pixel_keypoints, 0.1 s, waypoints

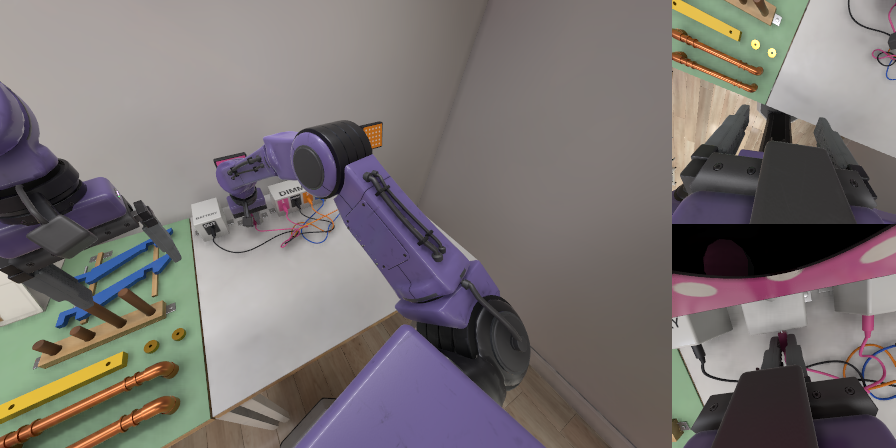R -267 -11 728, -12 52 85, 88 -34 33, 11. L -280 65 305, 0 70 72, 74 -48 47, 94. Base. Head -42 46. Camera 1381, 0 -70 -71

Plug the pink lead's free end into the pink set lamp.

R408459505414494507420490502 L215469504 B500500500 E504498
